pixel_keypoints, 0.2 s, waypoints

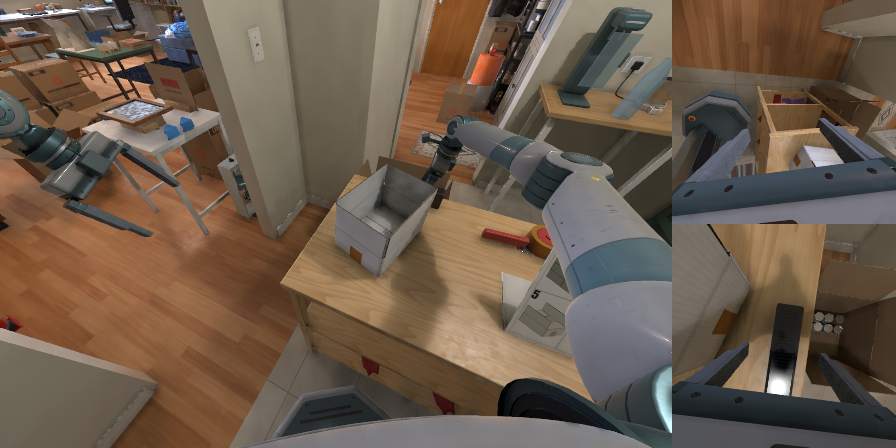R 330 -134 905, -19 59 78, 42 -67 61, 128. L -416 -42 552, 39 47 79, 13 -88 46, 128. Base. Head -8 48. Camera 643, 0 -67 -75

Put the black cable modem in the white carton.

R600411500581459514586435487 L263423500338435500308514500 B500500500 E501500
